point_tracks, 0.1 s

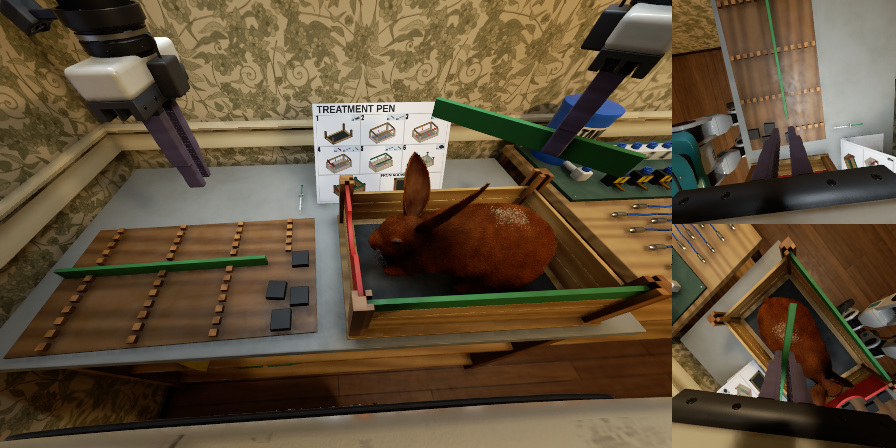R 352 -127 357, 9 60 80, -71 60 -37, 9. L -228 -81 369, 0 64 77, -6 -76 64, 15. Base. Head -3 50. Camera 1340, 0 -64 -77
0: (627.1, 52.5, 0.261)
1: (558.8, 138.8, 0.363)
2: (552.6, 147.4, 0.352)
10: (150.1, 95.0, 0.277)
11: (200.0, 167.3, 0.380)
12: (192.8, 180.6, 0.358)
base: (0.000, 0.000, 0.000)
head: (-0.053, 0.871)

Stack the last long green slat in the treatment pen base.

0: (655.0, 71.3, 0.272)
1: (584.4, 151.6, 0.370)
2: (577.1, 156.7, 0.365)
10: (127.7, 123.2, 0.301)
11: (179.8, 183.9, 0.404)
12: (172.0, 197.4, 0.382)
head: (-0.051, 0.869)
